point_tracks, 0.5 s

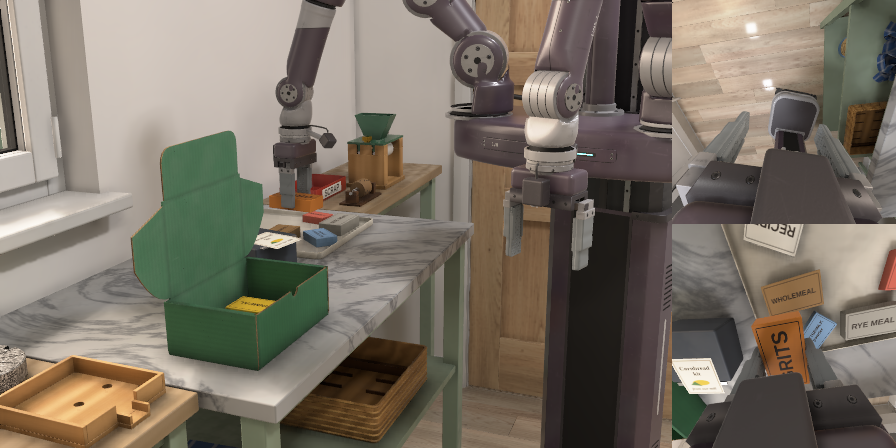R -84 -53 1705, 0 97 25, 46 -22 86, 55. L 300 41 1159, 3 97 26, -73 -16 66, 94. Base. Camera 503, -2 -97 -26
0: (294.4, 141.2, 1.675)
1: (286.0, 201.5, 1.673)
2: (304.1, 194.6, 1.737)
10: (548.3, 169.4, 1.128)
11: (509.9, 244.9, 1.197)
12: (582.2, 259.4, 1.121)
base: (0.000, 0.000, 0.000)

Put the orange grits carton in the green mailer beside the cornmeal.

0: (311.2, 149.6, 1.549)
1: (301.5, 214.5, 1.544)
2: (319.4, 207.8, 1.608)
10: (548.6, 169.4, 1.128)
11: (510.0, 244.9, 1.197)
12: (582.3, 259.5, 1.121)
